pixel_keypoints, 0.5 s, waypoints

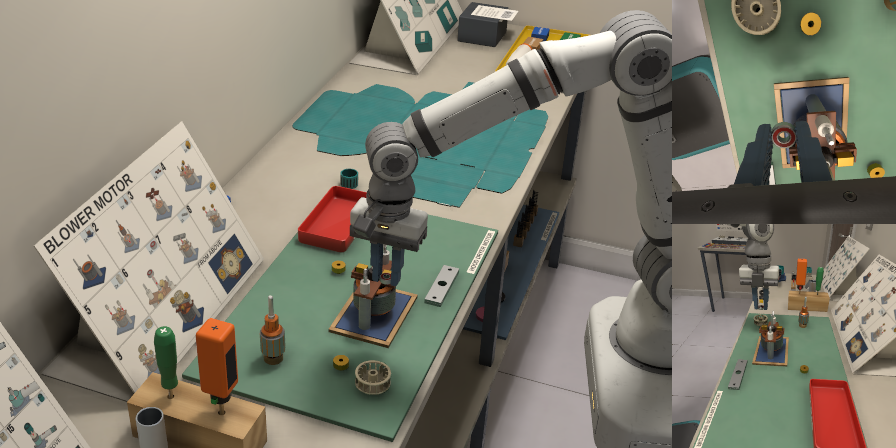R 80 80 1542, 0 83 56, -92 -22 32, 20. Camera 1067, 0 -83 -55

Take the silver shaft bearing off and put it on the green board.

R558586510561678511550673507
